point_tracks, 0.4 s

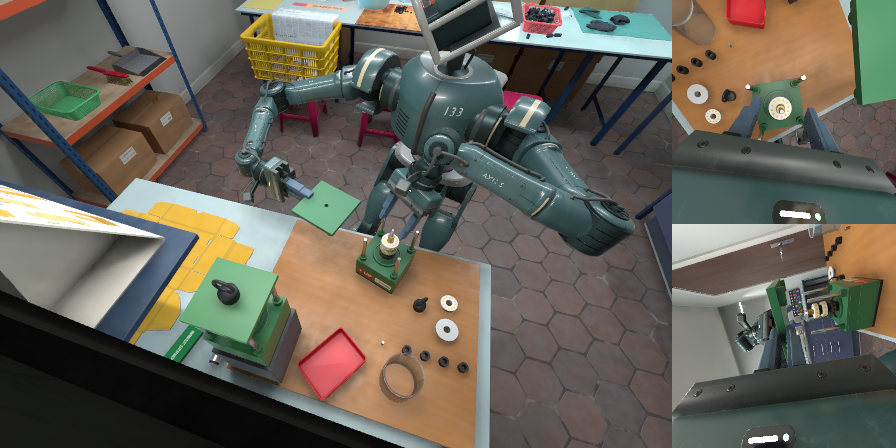R -70 -68 751, 81 47 -34, 0 58 81, 9. L 136 0 709, -32 72 62, -54 -68 50, 60. Base. Camera 816, -1 -59 -81
0: (271.2, 175.3, 0.792)
1: (306.5, 191.6, 0.739)
2: (307.4, 199.3, 0.763)
10: (418.2, 181.8, 0.635)
11: (382.3, 211.5, 0.729)
12: (404.1, 234.7, 0.689)
base: (0.000, 0.000, 0.000)

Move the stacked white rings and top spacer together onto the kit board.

0: (271.2, 175.2, 0.793)
1: (306.6, 192.7, 0.743)
2: (307.3, 198.0, 0.759)
10: (416.9, 188.1, 0.652)
11: (381.7, 216.3, 0.746)
12: (403.0, 239.3, 0.706)
